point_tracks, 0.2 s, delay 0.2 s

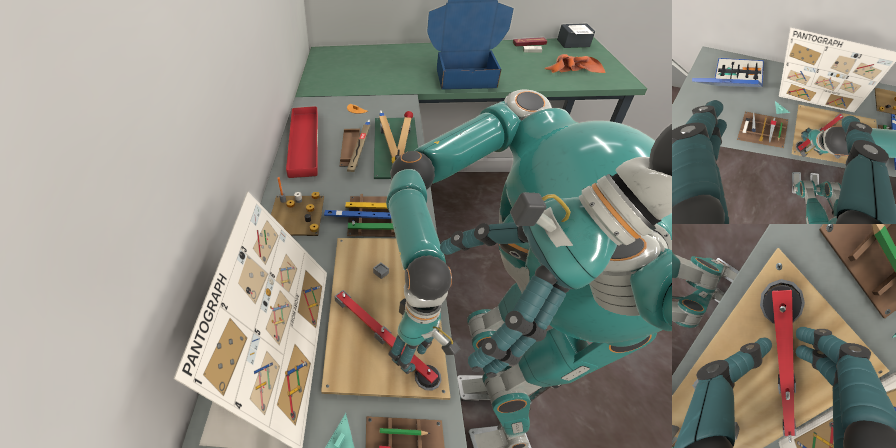R 156 259 828, 3 74 67, -76 46 -46, 26, tips 0 -22 146, 12 21 147, -12 21 147. L 144 79 453, -63 56 53, -6 -72 69, 126, tips 0 75 145, 12 -74 147, -12 -74 147. Base. Camera 809, -6 -73 -68
0: (419.7, 318.4, 0.747)
1: (421.2, 346.8, 0.839)
2: (405.5, 360.9, 0.817)
3: (0.000, -0.022, 0.146)
4: (0.012, 0.021, 0.147)
5: (-0.012, 0.021, 0.147)
10: (570.7, 235.1, 0.389)
11: (450.9, 244.9, 0.504)
12: (488.6, 359.3, 0.403)
13: (0.000, 0.075, 0.145)
14: (0.012, -0.074, 0.147)
15: (-0.012, -0.074, 0.147)
base: (0.000, 0.000, 0.000)

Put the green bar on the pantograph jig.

0: (411.8, 272.2, 0.760)
1: (413.3, 304.3, 0.853)
2: (399.9, 318.9, 0.829)
5: (-0.012, 0.020, 0.146)
10: (570.7, 234.9, 0.389)
11: (450.9, 244.8, 0.504)
12: (488.5, 359.1, 0.403)
